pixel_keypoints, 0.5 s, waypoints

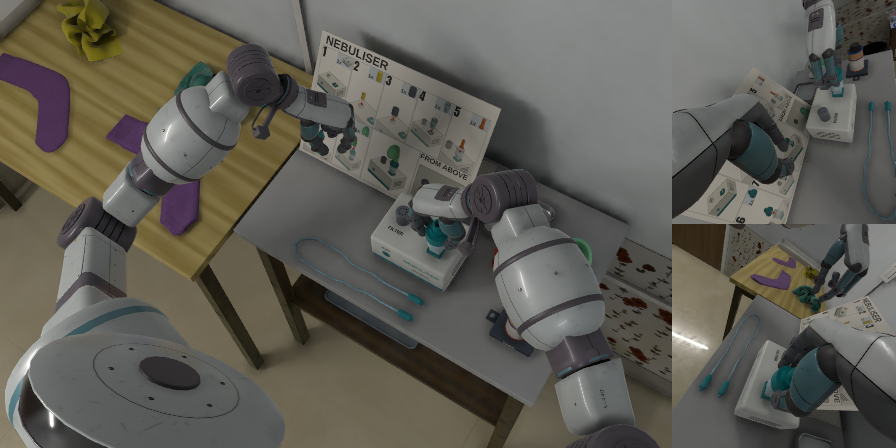R 192 18 1425, 10 49 86, -76 -52 38, 38, tips 21 26 153, 30 83 154, 6 85 154. L -7 -154 1467, 10 48 87, -99 15 3, 5, tips 21 -40 153, 24 -76 155, 9 -54 93. Base. Camera 2220, -9 -47 -88

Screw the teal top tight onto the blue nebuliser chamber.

R598464503598527503596498502t504535490i499477493m501487496 L489329500488385501504381500t500500500i500500500m500500500 B500500500
